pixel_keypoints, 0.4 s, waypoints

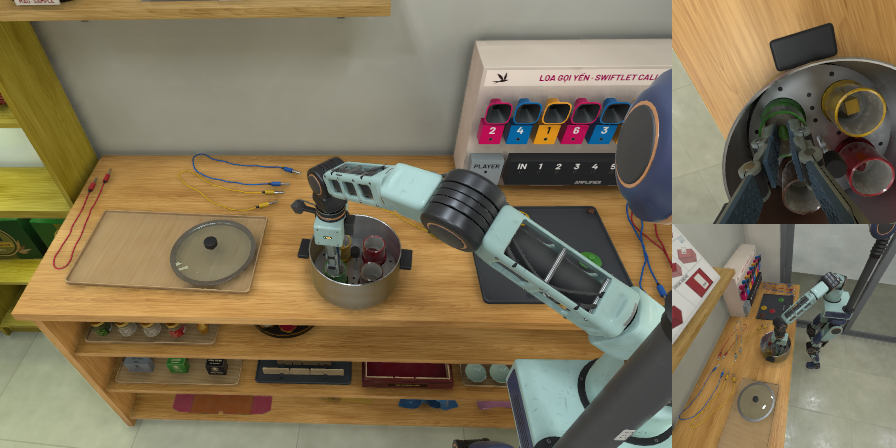R -4 96 1171, 3 67 74, 17 -73 66, 13. Base. Camera 1006, -3 -68 -73

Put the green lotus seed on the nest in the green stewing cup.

R495517512497571513498558509
